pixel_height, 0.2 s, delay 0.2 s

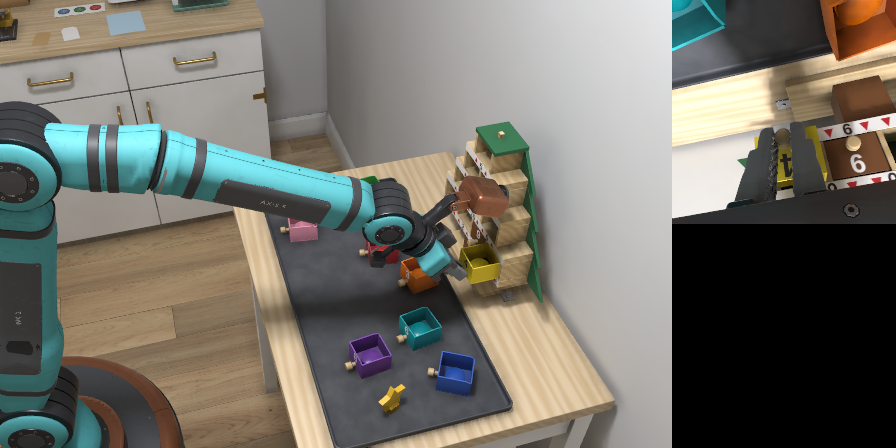R 212 946 897, 62 77 17, -27 0 96, 12. Camera 1050, -1 68 73, 100 1 0

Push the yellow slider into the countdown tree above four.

R470266103503500488495
